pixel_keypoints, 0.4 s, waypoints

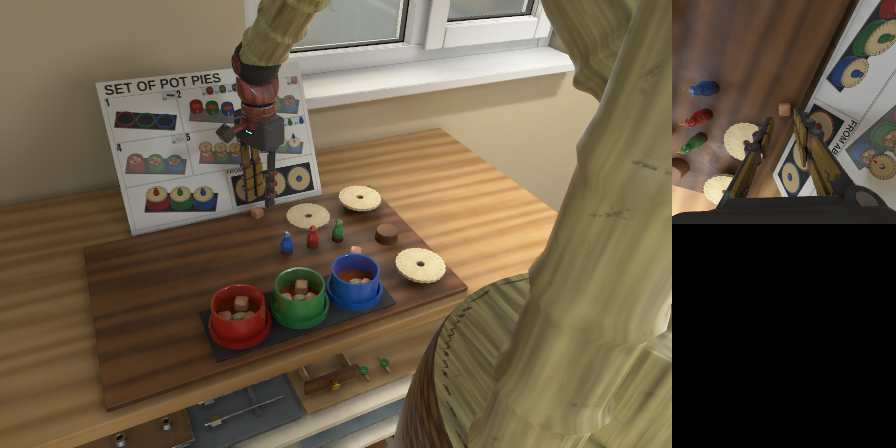R -154 -64 1057, -5 80 60, -78 -41 48, 33. Base. Camera 651, 6 -80 -59

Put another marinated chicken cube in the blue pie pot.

R423382506434466505418451507 B500500500
